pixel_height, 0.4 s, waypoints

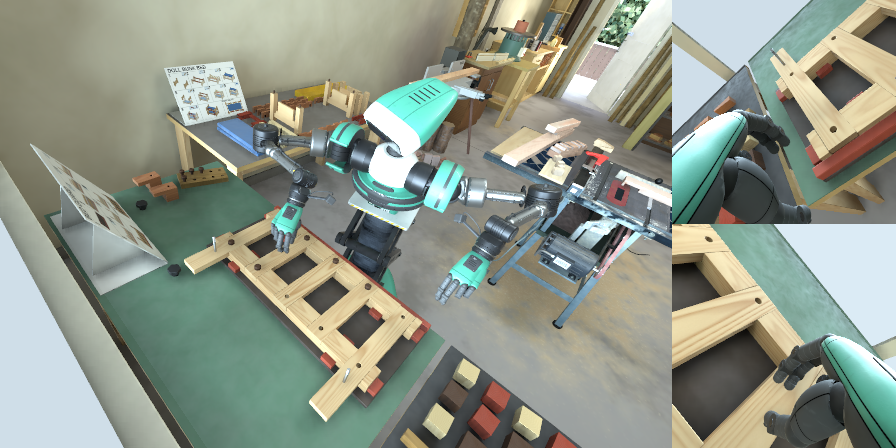R -34 756 748, -1 100 0, -38 -1 -92, 30, tips 15 24 125, 23 69 125, 6 70 126, -10 40 66, -21 39 59. L 432 680 562, 0 100 -2, 71 1 70, 67, tips 15 -6 124, 24 -88 125, 6 -88 125, -10 -40 66, -22 -39 60. Base. Camera 849, 11 65 75, 99 -16 0

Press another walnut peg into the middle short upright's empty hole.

R255222091500495500499t500500500i500500500m500500500r500500500l500501499 L447290168500500500501t500500500i500500500m500500500l500500500 B500500500
